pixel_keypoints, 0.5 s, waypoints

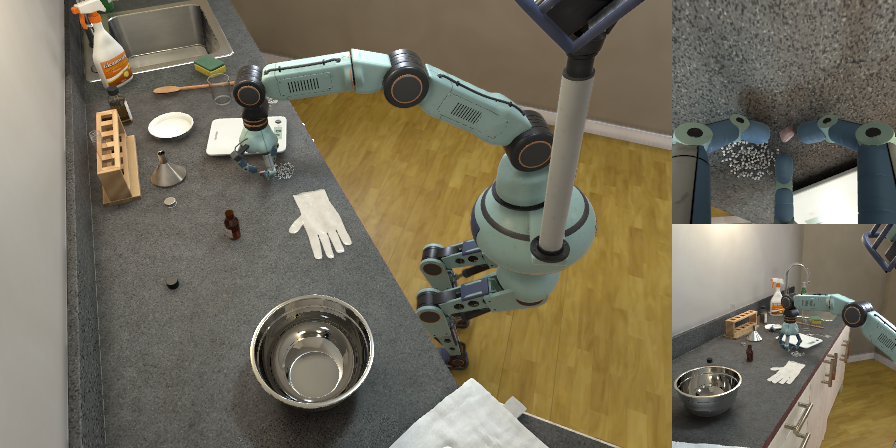R -192 -139 1266, 1 68 73, -52 -62 59, 30, tips 0 -23 133, 20 11 133, -20 11 133. Camera 838, -1 -68 -73

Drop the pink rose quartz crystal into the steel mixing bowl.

R420371507429432508422419504t500500500i500500500m500500500
